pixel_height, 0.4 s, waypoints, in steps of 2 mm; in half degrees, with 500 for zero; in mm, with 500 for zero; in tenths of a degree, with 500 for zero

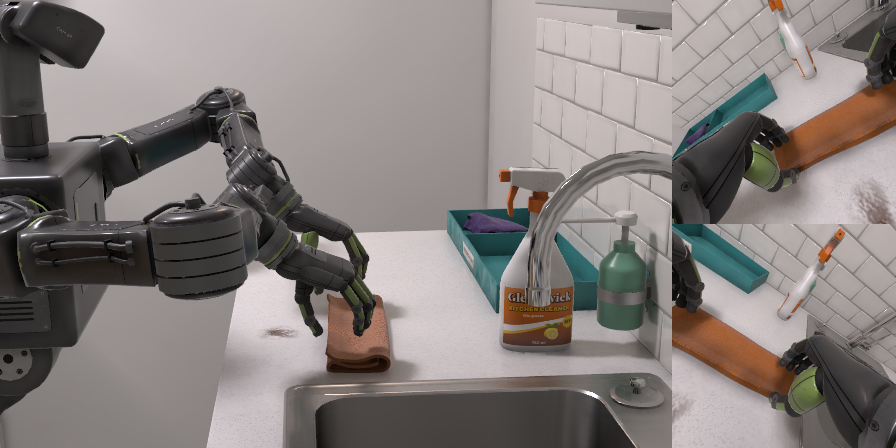R -7 472 1239, 15 98 11, 99 -15 1, 42, tips 15 18 124, 21 75 125, 4 75 125, -12 76 121, -28 78 109. L -9 471 1423, 15 98 -10, -99 15 -2, 42, tips 15 -18 125, 21 -75 126, 4 -75 125, -12 -76 122, -28 -78 109. Base. Camera 1438, 0 25 97, 100 2 0

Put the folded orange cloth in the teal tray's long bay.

R333345467500504499501t500500500i500500500m500500500r500500500l500500500 L338302467502503499501t500500500i500500500m500500500r500500500l500500500 B500500500
